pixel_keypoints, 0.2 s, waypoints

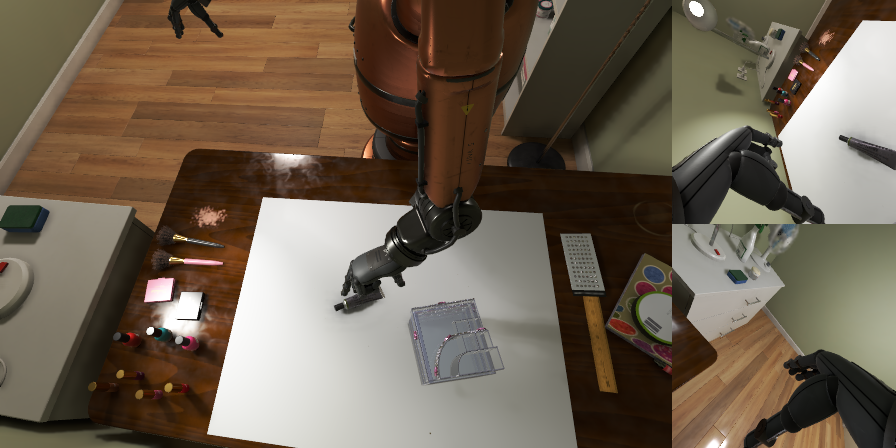R -316 -439 821, 9 44 89, -99 -8 14, 81, tips 13 -10 103, 18 89 104, 3 90 105, -11 90 102. L 62 109 615, 13 66 74, 99 -17 -2, 60, tips 13 10 103, 13 -88 104, 5 -37 62, -8 -33 55. Camera 817, -9 -44 -89

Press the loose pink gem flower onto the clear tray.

R337138500 L524518503553577503504588503t500500500i500499500m500500500r500500499
